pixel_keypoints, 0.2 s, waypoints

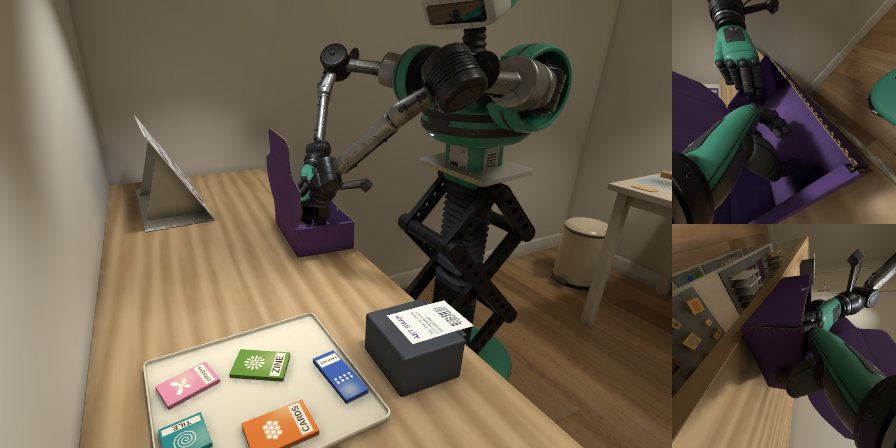R -117 -46 1206, -60 79 -7, 45 27 -85, 3, tips 14 37 122, 21 55 123, 3 55 123, -10 43 56, -22 42 51. L -55 27 1091, -13 92 36, 28 38 -88, 41, tips 15 -18 124, 24 -74 126, 6 -75 125, -10 -40 66, -22 -39 59. Base. Camera 475, 1 -92 -39

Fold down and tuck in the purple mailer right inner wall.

R484430501460477497460479504t506534483i499488495m502484491r500501499l500500500 L484454504482526499476511506t500500500i502491501m500500500r500500500l500500500 B500500500
